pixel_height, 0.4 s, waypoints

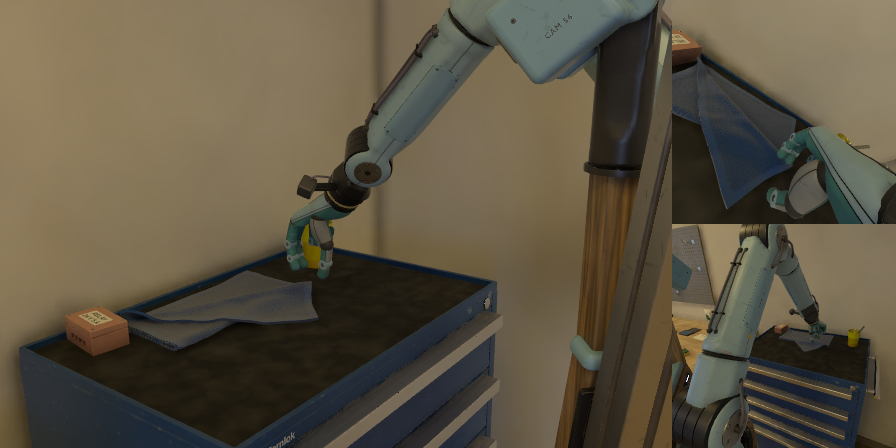R -49 374 1119, -3 100 3, -69 -5 73, 42, tips 15 18 124, 23 76 125, 6 75 125, -10 41 66, -22 39 59. Camera 449, 0 26 97, 100 1 0

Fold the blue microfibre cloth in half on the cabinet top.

R307304024499477499501t500500500r500500500l501500499
